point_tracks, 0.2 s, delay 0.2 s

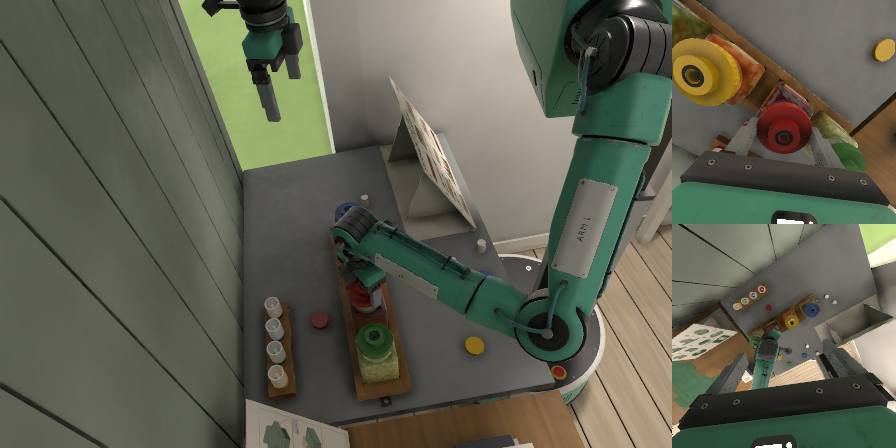R -87 -222 802, 12 65 75, 22 -76 61, 110. L 63 146 1066, 13 65 75, 56 58 -59, 73. Base. Camera 1062, -13 -65 -75
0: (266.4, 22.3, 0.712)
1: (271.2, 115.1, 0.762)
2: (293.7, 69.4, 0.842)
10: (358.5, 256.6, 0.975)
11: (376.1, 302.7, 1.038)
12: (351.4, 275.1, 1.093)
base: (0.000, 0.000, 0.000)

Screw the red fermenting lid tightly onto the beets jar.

0: (266.4, 22.3, 0.712)
1: (271.2, 115.0, 0.762)
2: (293.7, 69.3, 0.842)
10: (358.1, 257.0, 0.976)
11: (361.3, 304.5, 1.041)
12: (364.7, 273.9, 1.092)
